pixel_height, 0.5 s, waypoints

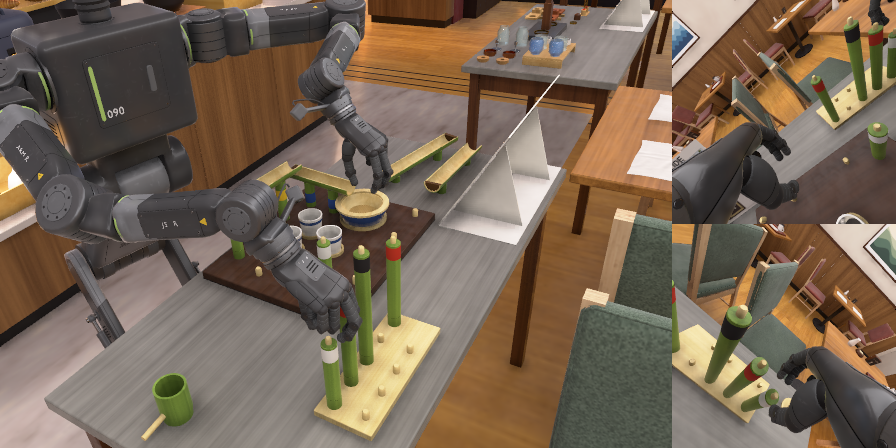R -51 614 668, -1 100 0, 91 1 -42, 37, tips 15 21 125, 24 73 126, 6 73 125, -10 40 66, -21 39 60. L 22 582 1055, 0 100 -1, -82 1 57, 37, tips 15 -21 124, 23 -73 125, 6 -73 126, -10 -40 66, -21 -39 60. Base. Camera 801, -3 54 84, 100 6 0

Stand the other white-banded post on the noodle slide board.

R328329180499500499501t500500500r500500500l500500500 L387157199501442500501t500500500i500500500m500500500l501500500 B500500500
